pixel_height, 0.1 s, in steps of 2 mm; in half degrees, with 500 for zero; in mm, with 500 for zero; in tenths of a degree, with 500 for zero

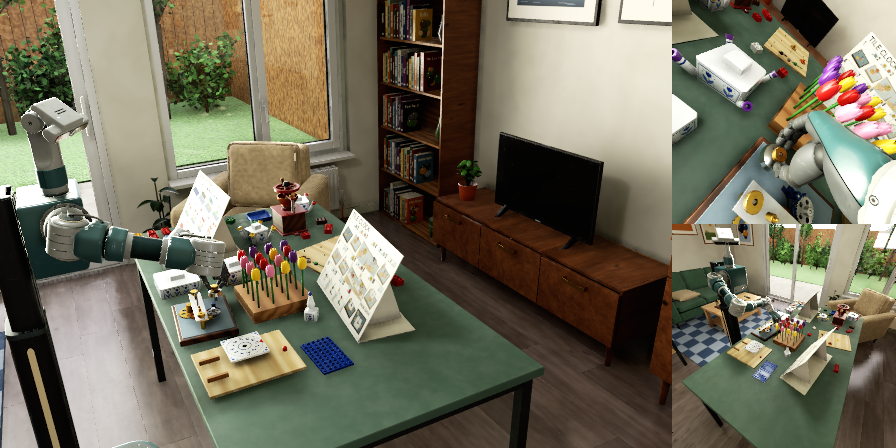R -446 943 1783, -2 100 1, 83 1 55, 23, tips 12 27 124, 24 65 125, 6 65 125, -10 40 60, -22 40 54. Base. Camera 1787, -1 38 92, 100 4 0

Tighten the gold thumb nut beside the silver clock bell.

R213284422500465500499t503501500i500500500m500500500r500500503l501500504 B500500500
